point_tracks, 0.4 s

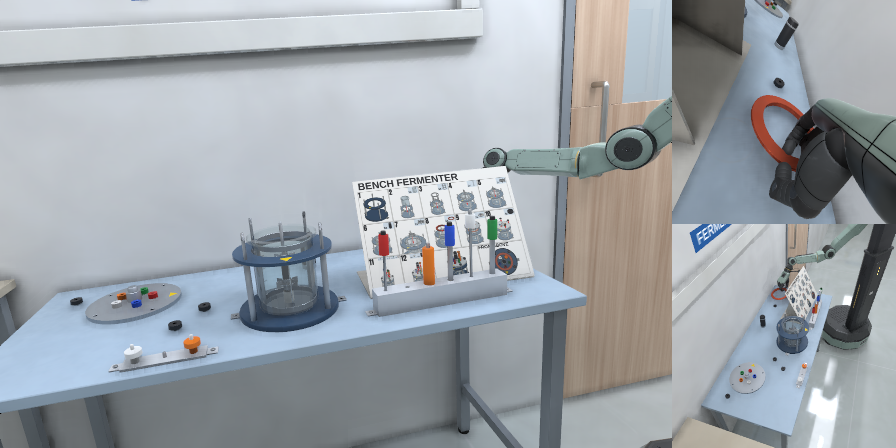R 380 44 1363, 8 96 25, -98 3 21, 5, tips 22 39 127, 25 71 130, 8 54 76, -13 51 68. Base. Camera 439, -8 -97 -24
0: (455.6, 199.6, 1.333)
1: (460.2, 237.0, 1.361)
2: (452.0, 237.1, 1.366)
3: (0.022, 0.039, 0.127)
4: (0.025, 0.071, 0.130)
5: (0.008, 0.054, 0.076)
6: (-0.013, 0.051, 0.068)
base: (0.000, 0.000, 0.000)

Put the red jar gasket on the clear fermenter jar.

0: (476.2, 187.0, 1.316)
1: (479.8, 225.2, 1.342)
2: (473.0, 225.4, 1.347)
3: (0.023, 0.047, 0.124)
4: (0.026, 0.061, 0.126)
5: (0.008, 0.053, 0.076)
